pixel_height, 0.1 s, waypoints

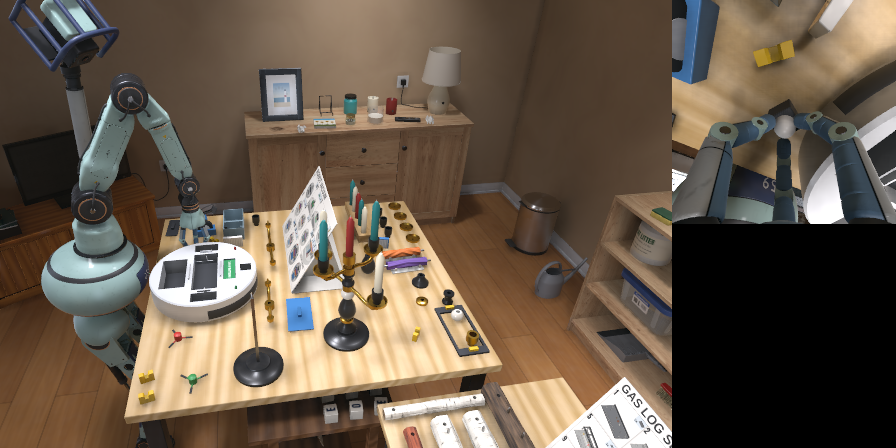R -498 1036 1488, -1 100 -1, 23 -1 -97, 27, tips 0 -20 147, 19 11 147, -20 11 148. Base. Camera 1080, 1 53 85, 100 -2 0

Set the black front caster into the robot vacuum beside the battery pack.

R195243044501499499481t500503499i489495497m513494495 B499500500
